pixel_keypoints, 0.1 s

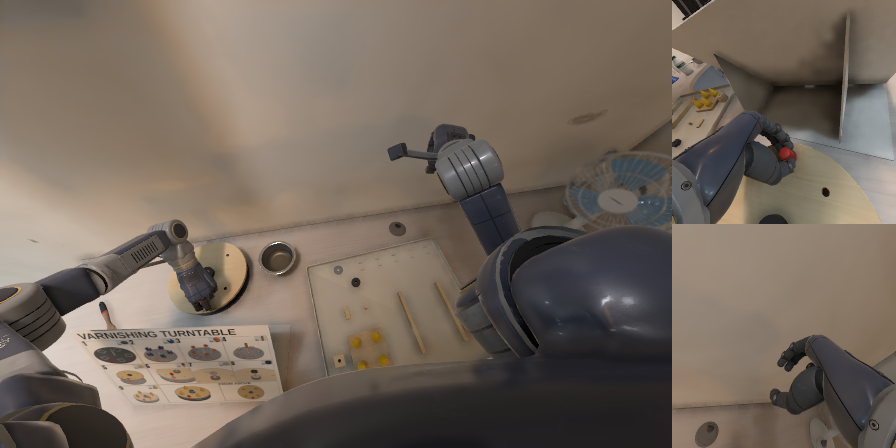R 229 -155 535, 13 15 98, 27 -96 11, 36, tips 15 21 124, 23 72 125, 7 72 125, -10 40 66, -22 39 59. L -412 240 684, -18 66 73, -67 -62 40, 12, tips 15 -32 124, 24 -58 125, 6 -60 125, -10 -43 56, -22 -42 51. Base. Head -17 57. Camera 787, 0 -54 -84

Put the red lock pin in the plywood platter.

R613360500t500499500m501500500r500500499l500500500 L355589506364613502367619509t501489497i498507497m500507497r500500500l501500500
